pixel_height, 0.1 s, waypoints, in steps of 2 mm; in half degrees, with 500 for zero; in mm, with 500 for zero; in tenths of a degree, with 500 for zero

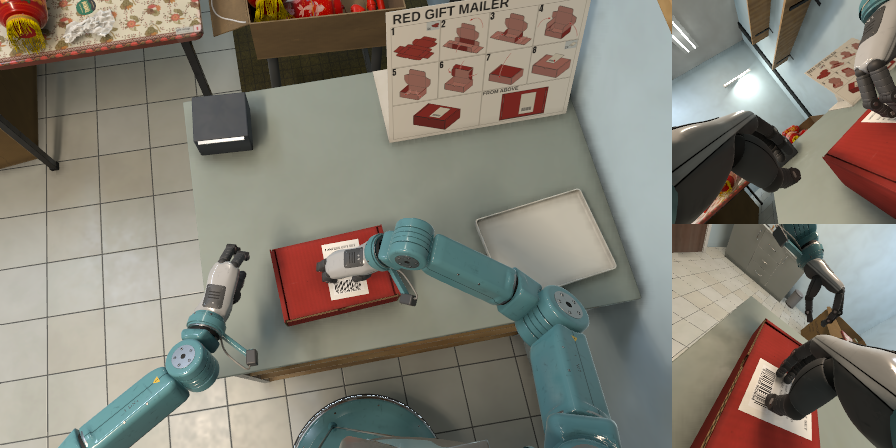R 18 1069 231, -1 100 0, -100 -1 2, 28, tips 17 25 124, 21 68 125, 4 68 125. L -179 1026 241, 16 83 53, -7 55 -83, 21, tips 15 -29 124, 21 -65 125, 4 -64 125. Base. Camera 1952, 0 95 30, 100 0 0

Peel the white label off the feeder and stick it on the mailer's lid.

R340259439500498499502t498500501i500501500m500501501 L241265463501499500501t500500500i500500499m499500500 B501500500
